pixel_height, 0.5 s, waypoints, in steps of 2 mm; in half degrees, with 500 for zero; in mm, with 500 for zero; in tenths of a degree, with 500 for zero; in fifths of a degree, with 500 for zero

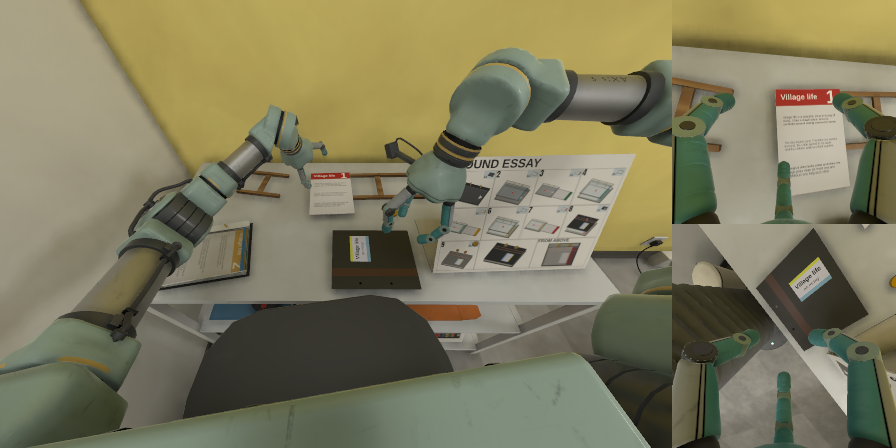R 135 345 276, -25 96 -10, 90 27 33, 64, tips 0 -40 146, 34 20 147, -35 20 146. L -94 447 606, 14 82 55, 82 -41 41, 119, tips 0 68 147, 59 -34 147, -58 -34 147. Base. Head -8 51. Camera 1339, 0 78 63, 100 0 0

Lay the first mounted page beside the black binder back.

R404224497500500500501t500500500i500499499m500500500 L316163446501504500501t500500500i499500500m500500500 B500506517
